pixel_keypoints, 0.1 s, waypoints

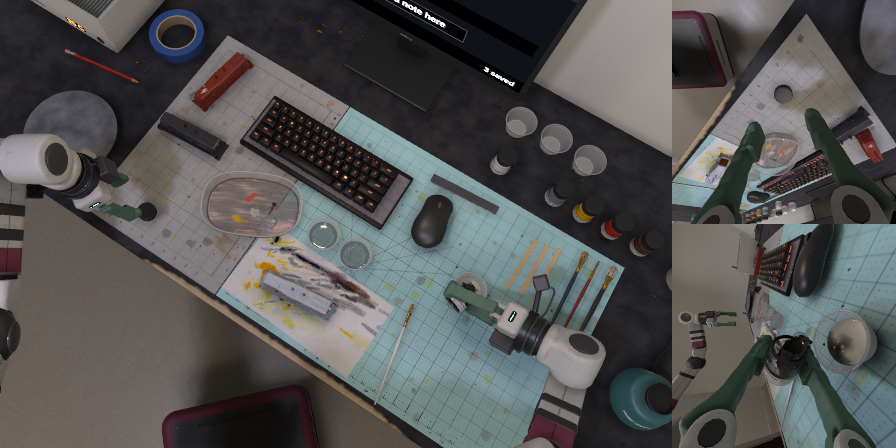R 205 122 952, -78 -39 49, 30 44 84, 29. L -362 -47 949, 18 19 96, -43 -87 25, 52. Camera 1015, 2 -29 -96

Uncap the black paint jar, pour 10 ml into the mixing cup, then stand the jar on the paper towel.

R684656498617602512619608486 L244429501
